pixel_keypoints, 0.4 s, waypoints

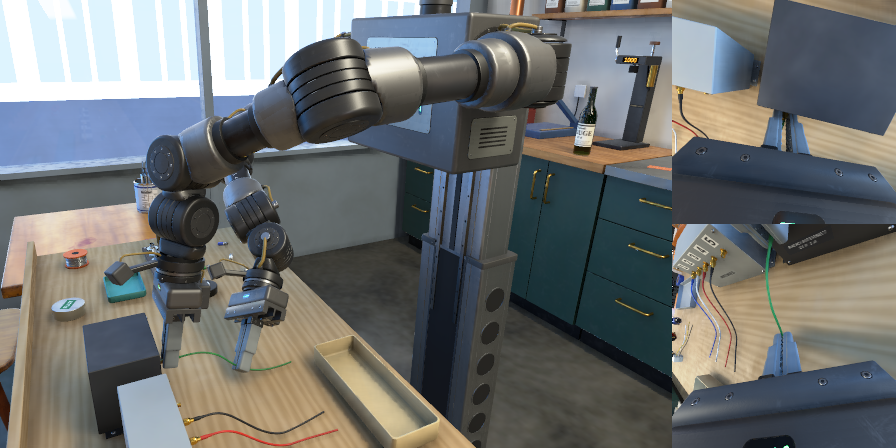R -151 224 798, -16 87 -46, -70 23 67, 1. L -244 195 730, -15 98 14, -48 -20 86, 7. Base. Camera 512, 2 -94 -34

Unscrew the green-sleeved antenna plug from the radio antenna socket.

R423602500409706502403707498 L355621429335689495338706510 B500500500
